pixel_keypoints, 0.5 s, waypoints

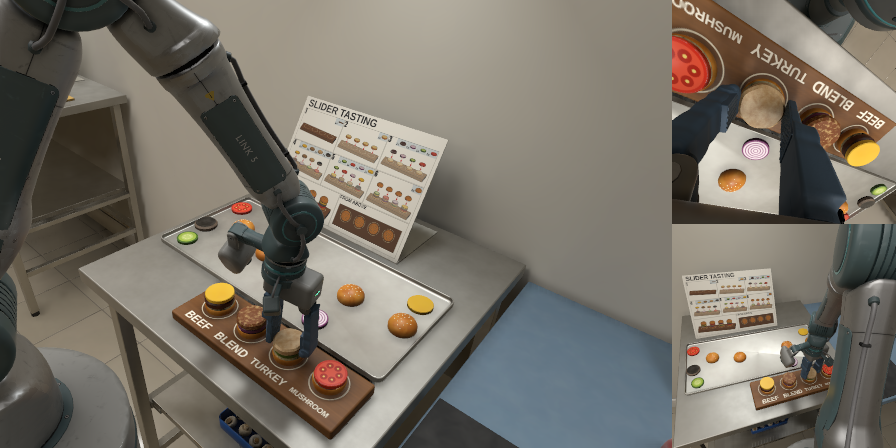R -101 185 811, -16 82 55, -89 -36 28, 52. Base. Camera 648, 6 -85 -52

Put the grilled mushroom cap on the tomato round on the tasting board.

R446583502460677500419647504 B500500500
